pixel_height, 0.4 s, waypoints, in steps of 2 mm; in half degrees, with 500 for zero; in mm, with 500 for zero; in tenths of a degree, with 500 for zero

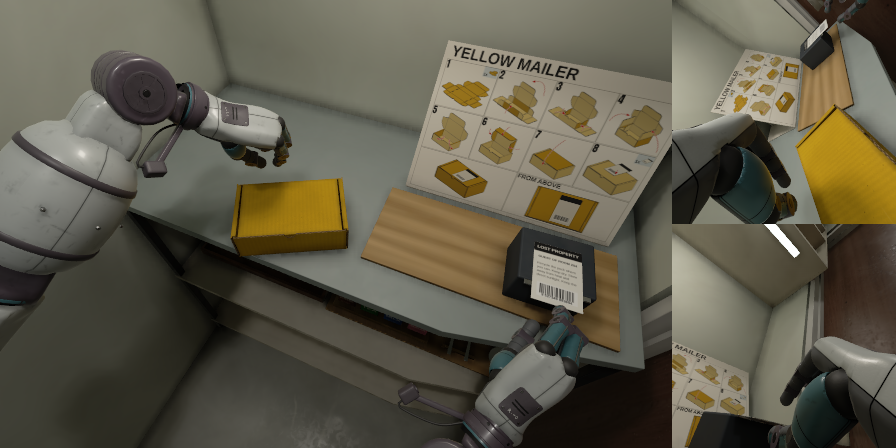R 304 510 186, 60 30 74, 41 -91 4, 16, tips 21 32 153, 23 83 155, 9 54 93. L -132 454 481, 4 92 39, -99 9 -11, 1, tips 22 -42 153, 24 -73 155, 9 -55 93. Base. Camera 1463, -1 81 59, 100 1 0

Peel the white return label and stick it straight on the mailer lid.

R545317474499501500499t500500500i500500500m500500500 L267159504500500500500t500499500i500500500m500500500 B500500500
